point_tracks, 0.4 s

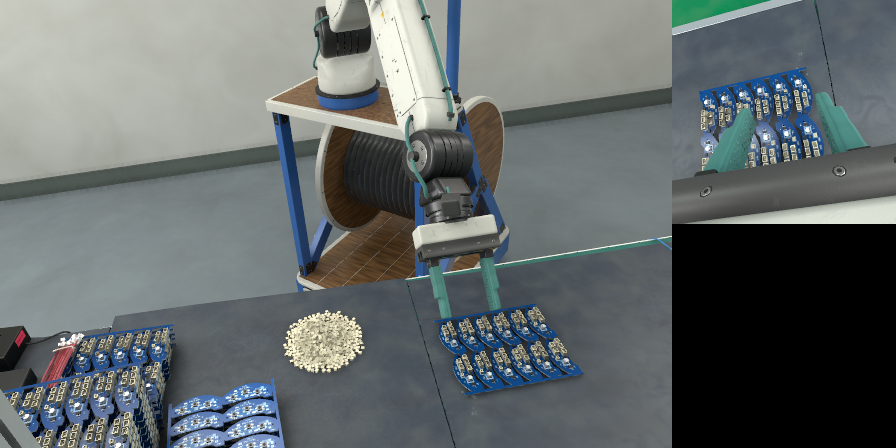R 188 115 730, 16 97 -20, -99 15 -6, 60. Camera 601, -10 -83 -56
0: (450.9, 222.6, 0.753)
1: (495.9, 300.2, 0.732)
2: (441.0, 309.5, 0.727)

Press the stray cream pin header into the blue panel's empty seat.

0: (449.0, 210.5, 0.757)
1: (493.6, 287.5, 0.736)
2: (439.0, 296.6, 0.731)
